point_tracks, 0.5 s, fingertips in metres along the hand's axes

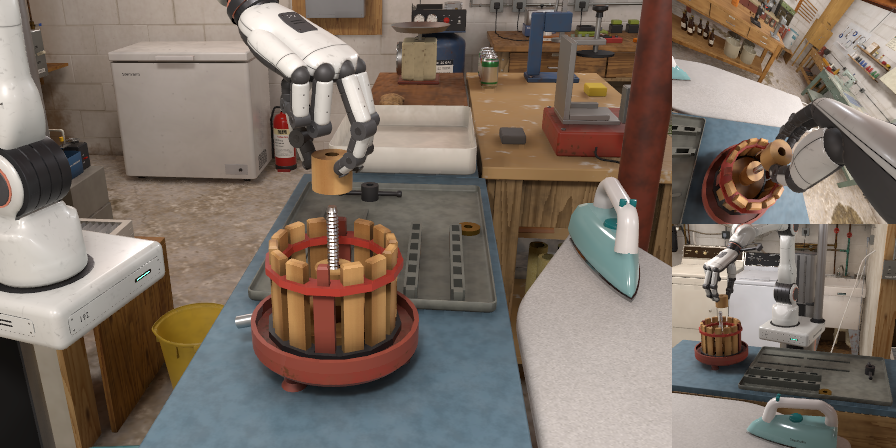R -8 -85 858, 8 94 34, 78 15 -61, 41, tips 21 35 177, 34 98 178, 9 95 177, -14 61 79, -31 59 72. Base. Camera 538, -2 -93 -38
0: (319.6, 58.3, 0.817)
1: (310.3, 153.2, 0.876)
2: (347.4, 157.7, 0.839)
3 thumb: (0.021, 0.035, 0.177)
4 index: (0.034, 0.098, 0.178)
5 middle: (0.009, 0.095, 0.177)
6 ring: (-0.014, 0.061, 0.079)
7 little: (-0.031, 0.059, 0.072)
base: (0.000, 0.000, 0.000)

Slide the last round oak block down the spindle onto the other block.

0: (319.5, 69.9, 0.816)
1: (315.1, 165.1, 0.870)
2: (343.4, 168.5, 0.842)
3 thumb: (0.022, 0.053, 0.172)
4 index: (0.033, 0.087, 0.175)
5 middle: (0.008, 0.089, 0.175)
6 ring: (-0.014, 0.062, 0.079)
